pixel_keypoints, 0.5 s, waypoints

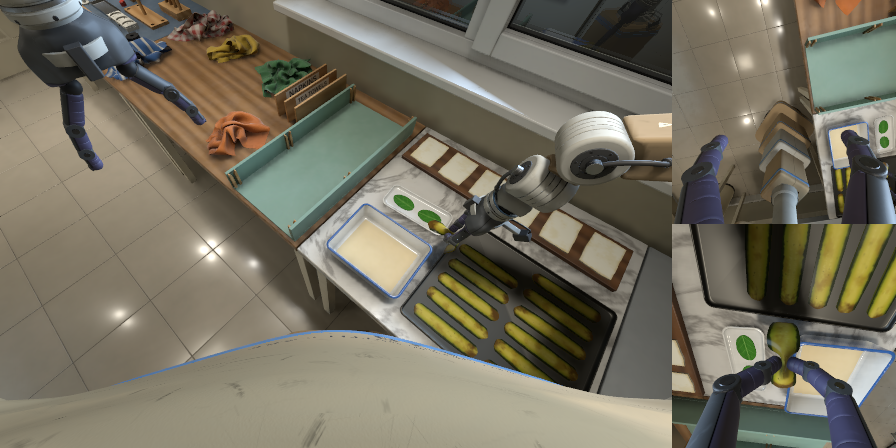R 269 19 613, -15 33 93, -61 71 -36, 4, tips 0 -10 146, 0 11 146. L -270 -124 377, 0 50 87, 79 -53 31, 126, tips 0 75 146, 0 -74 147. Base. Head 0 60. Camera 663, 0 -50 -87

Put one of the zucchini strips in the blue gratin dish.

R621502473591523476587531479t500503499i500496499 L241235501 E500499
